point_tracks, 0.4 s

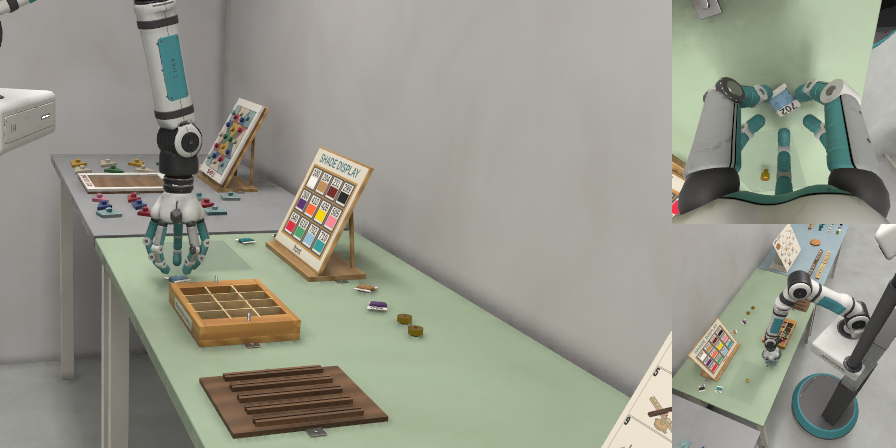R -323 79 1873, -6 98 21, -69 -19 70, 53, tips 0 -35 147, 32 -11 146, 20 28 146, -20 28 147, -33 -10 147. Base. Camera 1394, 6 -98 -21
0: (177.0, 204.1, 1.848)
1: (186.0, 266.3, 1.848)
2: (165.5, 258.2, 1.899)
3: (0.000, -0.035, 0.147)
4: (0.032, -0.011, 0.146)
5: (0.020, 0.028, 0.146)
6: (-0.020, 0.028, 0.147)
7: (-0.033, -0.010, 0.147)
base: (0.000, 0.000, 0.000)

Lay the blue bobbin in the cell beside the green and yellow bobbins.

0: (176.8, 214.7, 1.852)
1: (185.9, 276.7, 1.852)
2: (165.2, 268.4, 1.903)
4: (0.033, -0.011, 0.146)
